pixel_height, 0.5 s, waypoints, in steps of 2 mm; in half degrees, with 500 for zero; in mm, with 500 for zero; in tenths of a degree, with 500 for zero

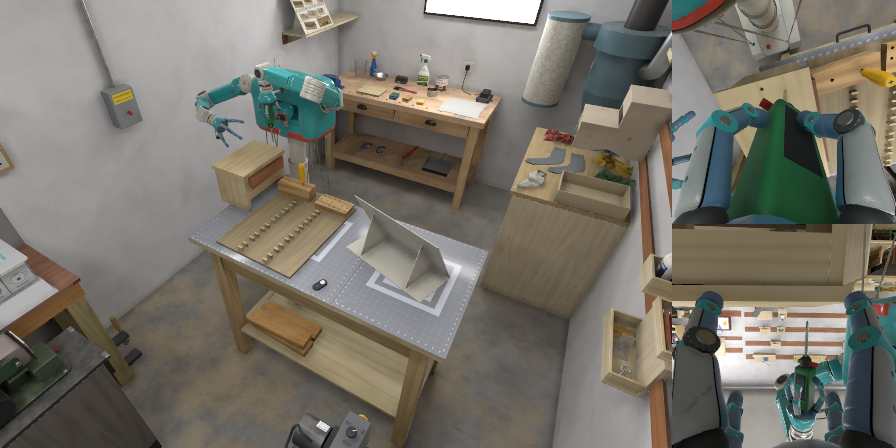R -528 896 1835, 83 29 -48, 54 -67 52, 126, tips 0 -73 123, 73 0 123, 0 73 124, -73 0 123. L -325 776 1780, 1 100 1, 100 -1 -3, 36, tips 0 24 121, 25 0 122, 0 -25 121, -24 0 121. Base. Camera 2123, 0 63 77, 100 0 0

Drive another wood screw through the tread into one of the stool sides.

R234133613500500500500t500500500i500500500m500500500r501500500 L298126674500500501486t500469481i459500468m502541469r539500470 B500500500
